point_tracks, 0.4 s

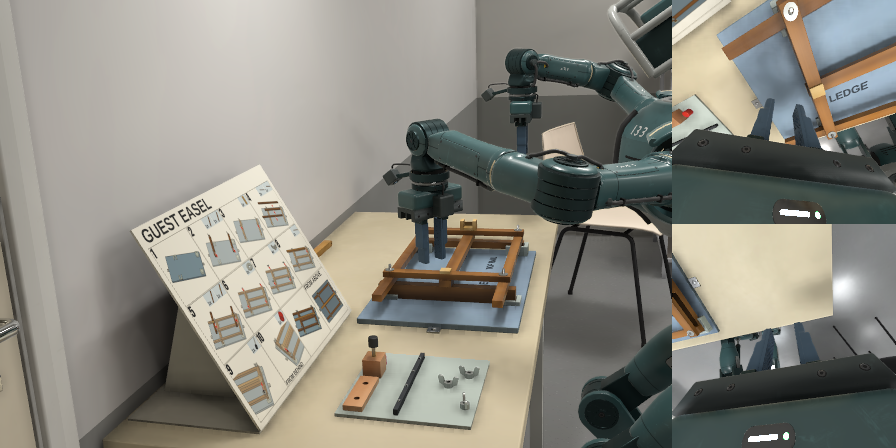R 448 -178 1922, 6 96 26, 31 -27 91, 30. L 171 53 1426, 6 96 26, 83 -19 53, 27. Base. Camera 1323, -6 -96 -26
0: (521.2, 99.0, 1.891)
1: (520.4, 151.0, 1.900)
2: (522.3, 147.2, 1.945)
10: (428.9, 187.3, 1.395)
11: (441.0, 250.2, 1.438)
12: (420.8, 255.8, 1.413)
base: (0.000, 0.000, 0.000)

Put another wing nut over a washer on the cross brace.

0: (521.4, 98.9, 1.890)
1: (520.6, 150.9, 1.899)
2: (522.4, 147.1, 1.944)
10: (433.1, 203.2, 1.303)
11: (444.2, 269.5, 1.349)
12: (426.2, 276.9, 1.317)
